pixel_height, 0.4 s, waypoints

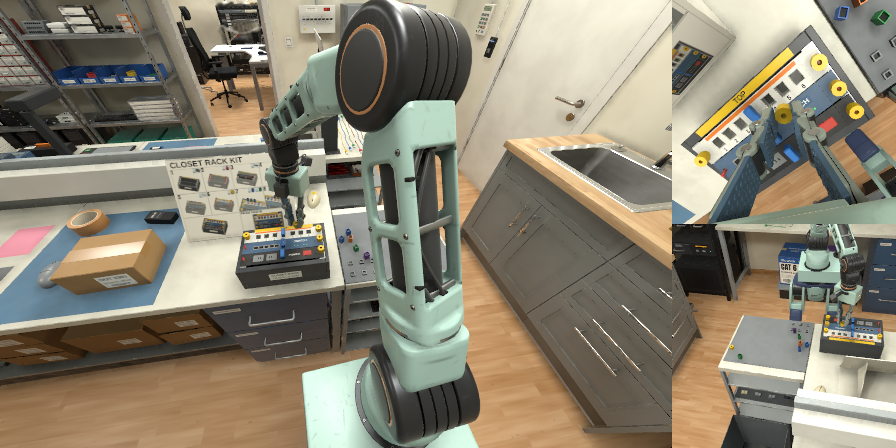R -126 497 491, 0 100 0, 95 0 -30, 19. Base. Camera 677, 0 72 69, 100 0 0

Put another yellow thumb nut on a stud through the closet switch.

R258227182500432501481 B500500500
